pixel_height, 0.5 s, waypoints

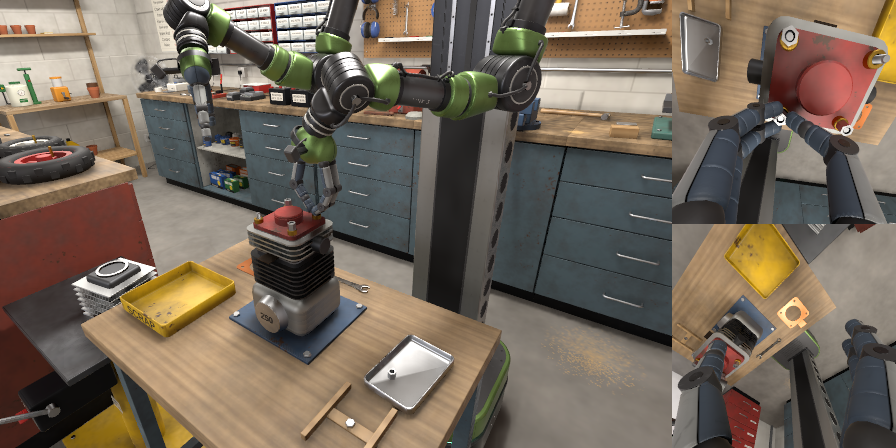R -282 164 834, 0 100 0, -28 0 96, 126, tips 0 -75 146, 12 74 147, -12 74 147. L -52 294 689, -4 100 -8, -85 1 52, 2, tips 0 9 144, 12 -10 145, -12 -9 146. Base. Camera 549, -2 44 90, 100 4 0

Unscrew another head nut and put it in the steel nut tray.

R206125385500500500500i500500500m500500500 L313205256510416500498t500489494i500506497m500509497 B499499500
